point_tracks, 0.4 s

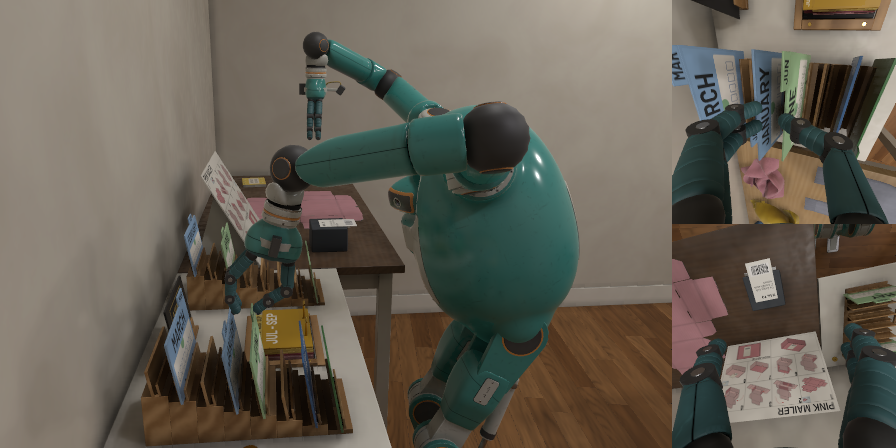R -59 -266 1650, -1 96 28, -2 28 -96, 126, tips 0 -75 146, 12 74 147, -12 74 147. L -128 134 937, -27 93 24, 96 23 18, 18, tips 0 2 142, 12 -32 147, -12 -32 147. Base. Camera 576, 1 -96 -28
0: (314.7, 87.1, 1.616)
1: (316.0, 126.9, 1.720)
2: (313.0, 133.5, 1.580)
3: (0.000, -0.075, 0.146)
4: (0.012, 0.074, 0.147)
5: (-0.012, 0.074, 0.147)
10: (274.3, 236.8, 0.909)
11: (267.5, 307.6, 0.941)
12: (244.8, 302.8, 0.934)
13: (0.000, 0.002, 0.142)
14: (0.012, -0.032, 0.147)
15: (-0.012, -0.032, 0.147)
base: (0.000, 0.000, 0.000)

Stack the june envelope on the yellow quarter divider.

0: (314.6, 87.1, 1.616)
1: (315.9, 127.0, 1.720)
2: (312.9, 133.6, 1.580)
10: (276.6, 245.8, 0.886)
11: (267.6, 317.8, 0.917)
12: (244.6, 312.5, 0.910)
